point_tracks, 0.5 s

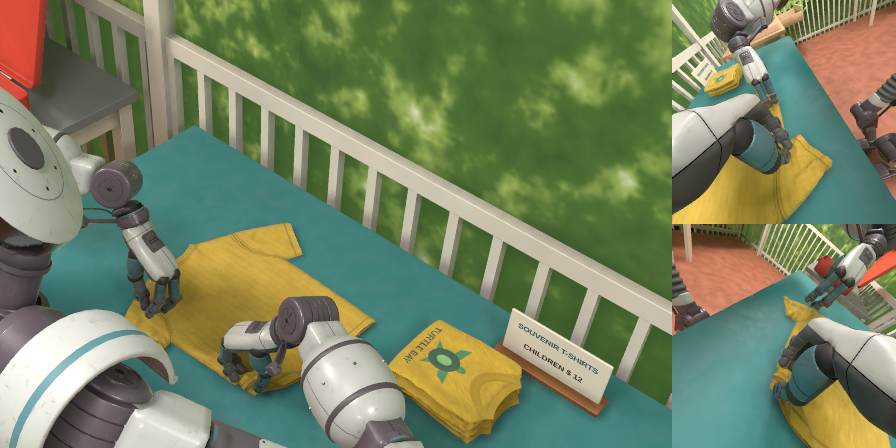R -169 294 1762, -6 75 66, -83 -40 38, 30, tips 22 34 153, 30 83 154, 6 85 154. L -367 161 1814, -18 82 54, -85 -41 33, 0, tips 20 -50 151, 31 -67 154, 5 -68 154. Base. Camera 1414, 6 -75 -66
0: (246.3, 335.2, 1.683)
1: (257.1, 383.4, 1.752)
2: (236.1, 371.2, 1.771)
3: (0.022, 0.034, 0.153)
4: (0.030, 0.083, 0.154)
5: (0.006, 0.085, 0.154)
10: (152.9, 255.8, 1.749)
11: (144.3, 302.6, 1.817)
12: (152.3, 307.1, 1.811)
13: (0.020, -0.050, 0.151)
14: (0.031, -0.067, 0.154)
15: (0.005, -0.068, 0.154)
base: (0.000, 0.000, 0.000)

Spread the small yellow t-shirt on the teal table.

0: (245.7, 336.4, 1.686)
1: (250.1, 380.9, 1.761)
2: (241.7, 376.0, 1.769)
3: (0.023, 0.056, 0.147)
4: (0.030, 0.069, 0.150)
5: (0.006, 0.075, 0.152)
10: (153.1, 255.8, 1.750)
11: (144.4, 302.5, 1.818)
12: (152.6, 307.0, 1.811)
13: (0.021, -0.049, 0.153)
14: (0.030, -0.064, 0.155)
15: (0.006, -0.064, 0.155)
